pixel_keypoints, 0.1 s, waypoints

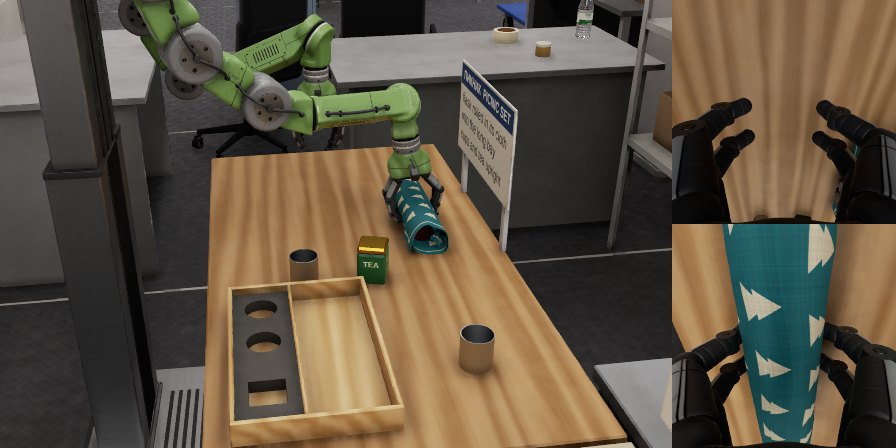R 177 -31 1764, 16 87 46, -98 19 -3, 66, tips 18 -41 147, 18 41 147, -18 40 147, -18 -42 147. L -44 -205 1907, 2 89 46, 99 -6 8, 63, tips 18 39 147, 18 -40 147, -18 -40 147, -18 40 147. Base. Camera 806, -2 -89 -45

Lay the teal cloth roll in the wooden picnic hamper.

R571405500593473500562482500t500517497i500473494m500473494r500527495 L480301500500371500463374500t500501500i500500500m500499500r500501500 B500500500
